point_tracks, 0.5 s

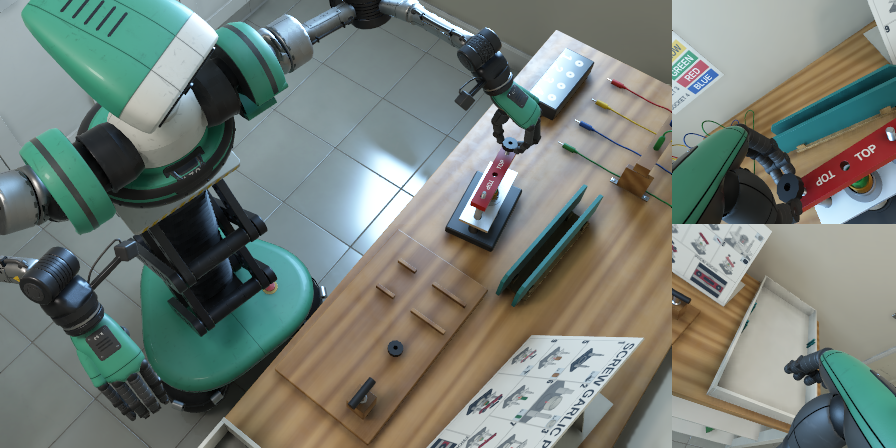R -301 226 1095, 2 50 86, 65 65 -39, 96, tips 15 -12 123, 21 106 124, 4 106 125, -13 107 122, -28 104 102. L 350 -163 1433, 3 51 86, -87 -40 27, 21, tips 15 -27 124, 23 -64 125, 6 -62 125, -10 -43 56, -22 -42 51. Base. Camera 2223, -2 -50 -86
0: (115.7, 342.9, 0.991)
1: (117.6, 344.0, 1.117)
2: (158.8, 399.5, 1.072)
3: (0.015, -0.012, 0.123)
4: (0.021, 0.106, 0.124)
5: (0.004, 0.106, 0.125)
6: (-0.013, 0.107, 0.122)
7: (-0.028, 0.104, 0.102)
10: (521.5, 102.2, 1.330)
11: (500.2, 137.9, 1.439)
12: (519.7, 145.6, 1.428)
13: (0.015, -0.027, 0.124)
14: (0.023, -0.064, 0.125)
15: (0.006, -0.062, 0.125)
16: (-0.010, -0.043, 0.056)
17: (-0.022, -0.042, 0.051)
base: (0.000, 0.000, 0.000)

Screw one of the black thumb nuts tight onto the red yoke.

0: (116.2, 343.0, 0.991)
1: (118.0, 344.0, 1.117)
2: (159.2, 399.6, 1.072)
10: (521.8, 102.6, 1.331)
11: (503.9, 139.6, 1.438)
12: (516.3, 144.5, 1.430)
13: (0.015, -0.040, 0.121)
14: (0.022, -0.058, 0.124)
15: (0.006, -0.056, 0.123)
17: (-0.021, -0.042, 0.051)
